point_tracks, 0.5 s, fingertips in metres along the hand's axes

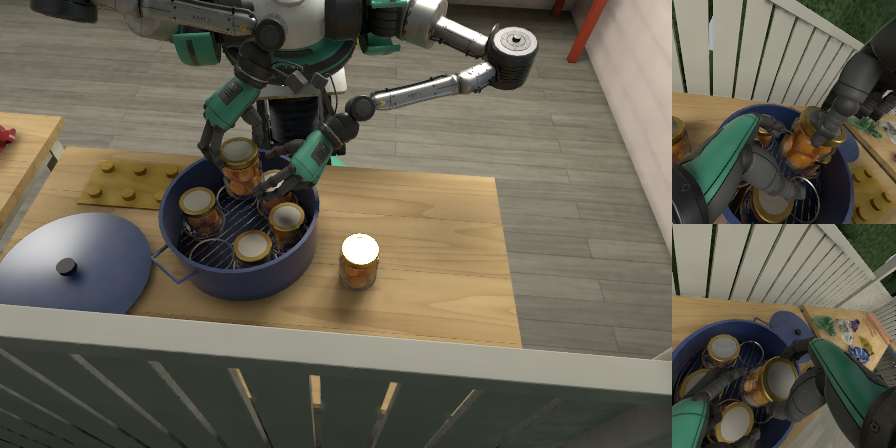R -182 -136 858, -1 59 81, -81 47 -35, 66, tips 15 7 124, 24 88 125, 7 88 126, -10 43 56, -22 42 51. L -138 -102 917, -85 23 47, 10 -80 58, 86, tips 15 4 125, 24 -98 126, 7 -98 126, -10 -40 66, -21 -39 59. Base. Camera 854, 2 -59 -81
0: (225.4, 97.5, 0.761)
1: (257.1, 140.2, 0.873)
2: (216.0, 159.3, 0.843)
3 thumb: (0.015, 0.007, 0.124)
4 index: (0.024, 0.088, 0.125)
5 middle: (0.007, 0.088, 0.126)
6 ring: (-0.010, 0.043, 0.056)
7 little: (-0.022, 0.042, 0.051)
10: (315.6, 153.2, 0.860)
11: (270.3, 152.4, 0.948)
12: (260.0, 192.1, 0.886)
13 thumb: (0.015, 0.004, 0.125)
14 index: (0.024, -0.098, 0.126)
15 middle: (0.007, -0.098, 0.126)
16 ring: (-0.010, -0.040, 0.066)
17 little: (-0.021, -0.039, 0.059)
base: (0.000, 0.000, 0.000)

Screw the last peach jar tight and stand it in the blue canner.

0: (186.2, 133.5, 0.723)
1: (207.0, 169.4, 0.840)
2: (197.7, 199.6, 0.798)
3 thumb: (0.016, 0.038, 0.119)
4 index: (0.022, 0.070, 0.124)
5 middle: (0.006, 0.072, 0.123)
10: (338.7, 137.6, 0.831)
11: (289.4, 161.8, 0.914)
12: (306.8, 202.0, 0.857)
13 thumb: (0.015, 0.005, 0.125)
15 middle: (0.007, -0.097, 0.126)
16 ring: (-0.010, -0.041, 0.065)
